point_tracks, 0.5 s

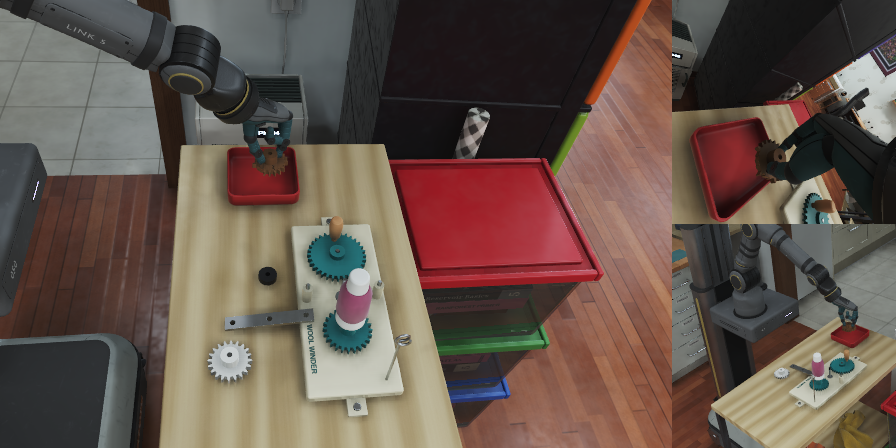R -99 -104 864, -5 71 71, 84 -36 42, 8, tips 13 26 105, 13 54 105, 6 38 52. Base. Camera 673, 10 -65 -76
0: (266.1, 82.3, 0.780)
1: (260.3, 155.8, 0.859)
2: (276.8, 150.1, 0.870)
3: (0.013, 0.026, 0.105)
4: (0.013, 0.054, 0.105)
5: (0.006, 0.038, 0.052)
base: (0.000, 0.000, 0.000)

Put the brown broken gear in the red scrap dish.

0: (258.9, 84.7, 0.806)
1: (256.5, 154.9, 0.887)
2: (267.7, 150.6, 0.896)
3: (0.013, 0.037, 0.102)
4: (0.014, 0.043, 0.102)
5: (0.006, 0.037, 0.053)
